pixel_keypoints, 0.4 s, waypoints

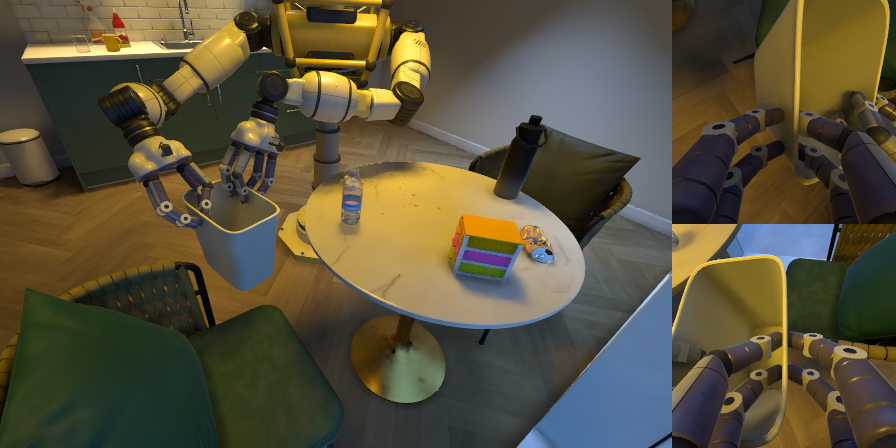R -390 -16 909, 47 85 22, -65 51 -57, 0, tips 29 -10 233, 29 12 233, -29 12 234, -29 -10 234. L -296 -94 1025, -31 93 18, -56 -3 -83, 0, tips 29 13 234, 29 -11 234, -29 -10 233, -29 17 234. Camera 1293, 4 -81 -58

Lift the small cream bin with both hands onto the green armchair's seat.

R343415331372482329361490319t500516492i500471485m500473487r500528485 L432381346414443337422446349t500481491i500528486m500526487r500475489
